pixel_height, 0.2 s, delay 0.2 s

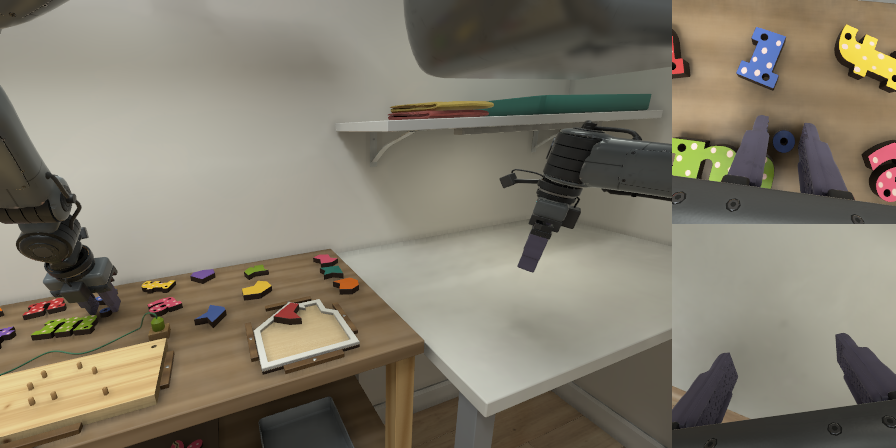R 383 266 607, -17 98 11, 57 0 82, 94. L -502 342 600, -10 89 44, 98 0 22, 31. Base. Camera 365, -1 29 96, 100 4 0

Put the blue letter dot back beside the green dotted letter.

L103304023499500500469 B500500500
